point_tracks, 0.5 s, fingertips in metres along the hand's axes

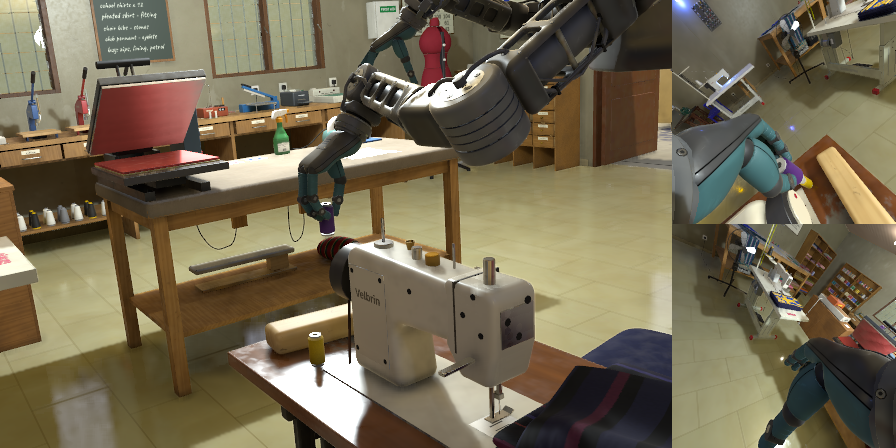R 122 -325 1573, 8 97 24, -96 1 28, 96, tips 15 -12 123, 21 106 124, 4 106 125, -13 107 122. L -20 -23 1190, 9 97 24, 89 -19 41, 18, tips 16 -29 124, 22 -61 125, 4 -62 126, -12 -56 122. Base. Camera 1268, -8 -97 -24
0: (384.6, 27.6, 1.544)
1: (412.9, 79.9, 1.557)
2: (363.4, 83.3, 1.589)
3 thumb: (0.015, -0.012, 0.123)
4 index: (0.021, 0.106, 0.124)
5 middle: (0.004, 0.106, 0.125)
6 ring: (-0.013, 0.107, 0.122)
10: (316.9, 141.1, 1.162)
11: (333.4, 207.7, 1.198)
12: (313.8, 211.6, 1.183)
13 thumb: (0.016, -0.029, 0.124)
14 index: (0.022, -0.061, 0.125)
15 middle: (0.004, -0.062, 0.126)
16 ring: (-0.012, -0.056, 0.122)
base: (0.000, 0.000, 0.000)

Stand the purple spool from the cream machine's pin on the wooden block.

0: (384.7, 27.6, 1.544)
1: (413.0, 79.9, 1.556)
2: (363.4, 83.3, 1.589)
10: (317.4, 194.4, 1.238)
11: (328.9, 256.2, 1.273)
12: (318.1, 259.0, 1.261)
13 thumb: (0.017, -0.049, 0.118)
14 index: (0.021, -0.049, 0.121)
15 middle: (0.005, -0.054, 0.123)
